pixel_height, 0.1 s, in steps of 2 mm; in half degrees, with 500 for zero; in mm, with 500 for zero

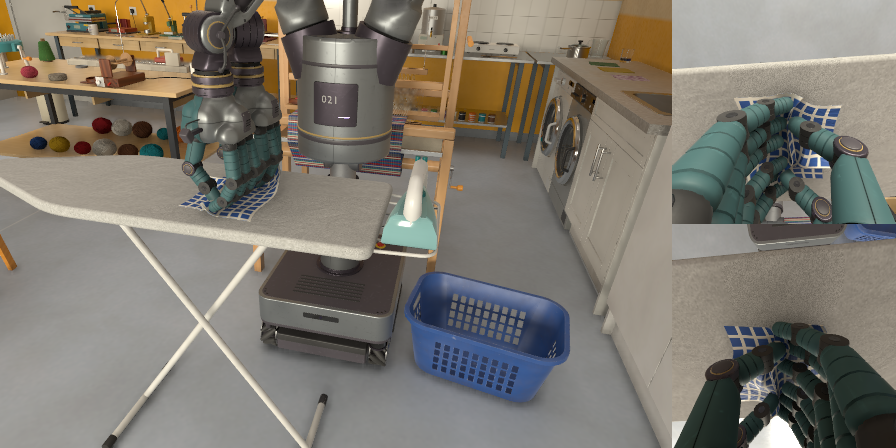R -202 433 1081, 0 100 0, 95 0 -30, 1, tips 0 -12 226, 37 -7 229, 0 17 233, -37 -2 232. L -247 431 956, 0 100 0, -95 -1 30, 0, tips 0 21 229, 37 3 231, 0 -7 235, -37 -12 230. Camera 1340, 1 46 89, 100 -3 0

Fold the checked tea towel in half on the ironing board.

R251176455500500500499t500509495i500500500m500491497r500494497 L222195456t500484493i500504498m500515494r500500500
